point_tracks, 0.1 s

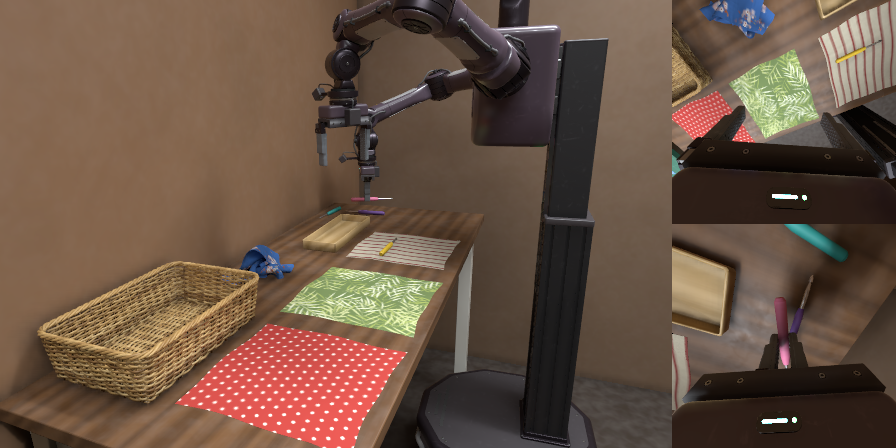R 114 -98 1780, 3 96 29, -2 -29 96, 14. L 20 -155 1136, 3 96 28, 81 -19 56, 110. Base. Camera 489, -3 -96 -29
0: (365.7, 163.9, 1.746)
1: (366.4, 197.4, 1.764)
2: (365.6, 195.2, 1.796)
10: (342.3, 104.1, 1.102)
11: (364.9, 153.7, 1.172)
12: (320.6, 159.9, 1.100)
base: (0.000, 0.000, 0.000)

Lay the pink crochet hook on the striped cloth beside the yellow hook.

0: (369.0, 165.9, 1.705)
1: (370.2, 200.1, 1.724)
2: (368.4, 198.1, 1.753)
10: (342.3, 104.3, 1.102)
11: (364.9, 153.9, 1.172)
12: (320.6, 160.1, 1.100)
